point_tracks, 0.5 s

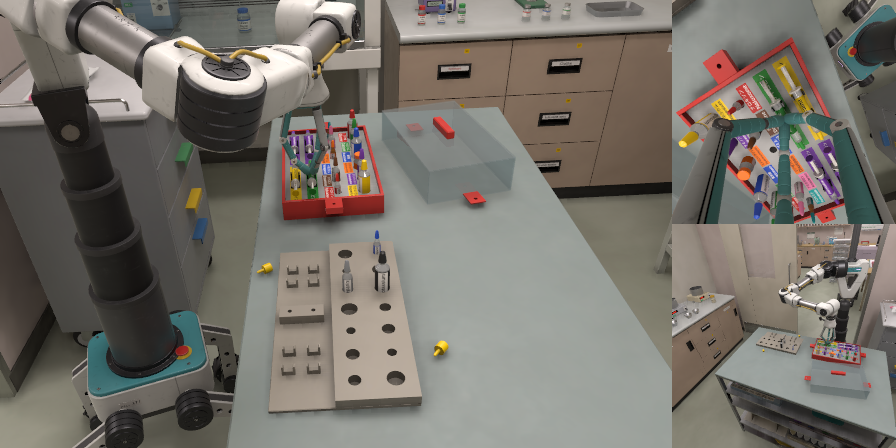R -49 -111 1161, 4 82 58, -56 -46 69, 0, tips 0 -5 198, 6 2 200, -2 2 198. Base. Camera 629, -4 -82 -57
0: (306.6, 112.2, 1.091)
1: (313.4, 169.5, 1.154)
2: (308.1, 165.6, 1.167)
3: (0.000, -0.005, 0.198)
4: (0.006, 0.002, 0.200)
5: (-0.002, 0.002, 0.198)
base: (0.000, 0.000, 0.000)

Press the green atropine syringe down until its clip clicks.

0: (307.3, 102.3, 1.106)
1: (317.1, 162.0, 1.159)
2: (305.0, 153.3, 1.191)
3: (0.000, -0.019, 0.199)
4: (0.016, 0.009, 0.200)
5: (-0.016, 0.009, 0.199)
